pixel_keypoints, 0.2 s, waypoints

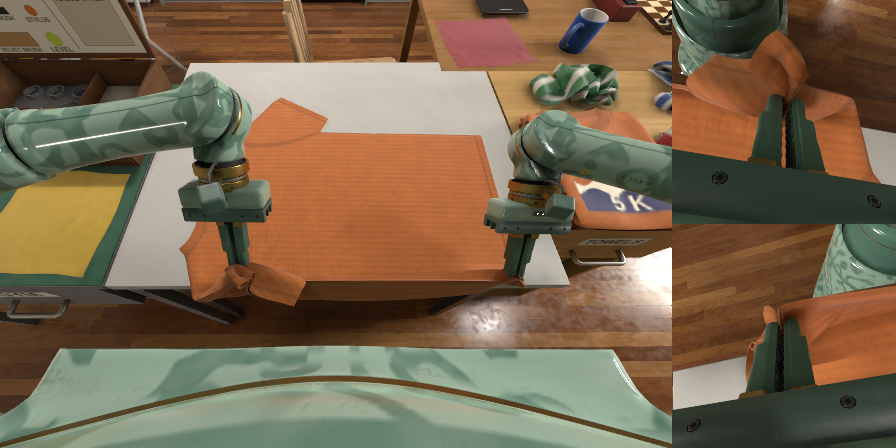R 307 78 470, -1 95 31, -100 -2 1, 3. L -152 53 426, -1 89 45, -100 -1 1, 5. Base. Head 0 63. Camera 1287, 0 -45 -89

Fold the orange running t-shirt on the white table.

R689459514678559512669559512 L395422550396530535415531535 B501500500
